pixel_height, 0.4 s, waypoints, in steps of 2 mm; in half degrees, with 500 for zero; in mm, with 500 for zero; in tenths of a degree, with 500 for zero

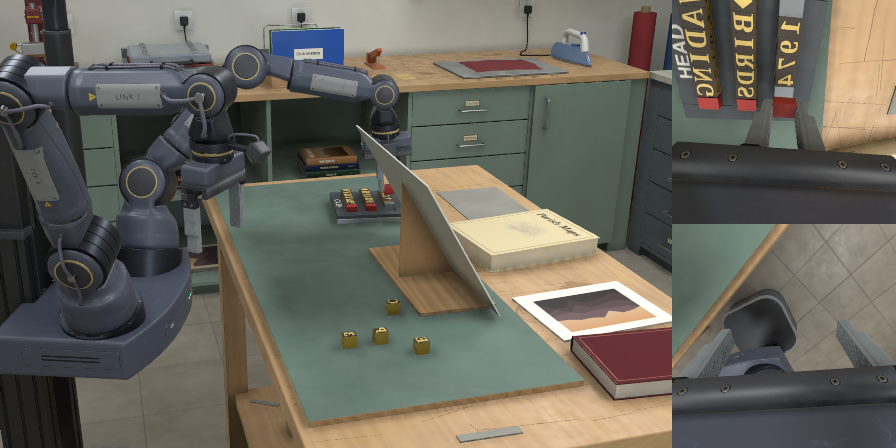R -187 494 1259, -1 100 0, -43 0 -90, 110. L 125 635 1925, 8 100 1, 99 -8 11, 23. Base. Camera 1587, 0 36 93, 100 0 0

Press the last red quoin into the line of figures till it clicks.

R215230547500499500500 L390191469500500500477 B500501500
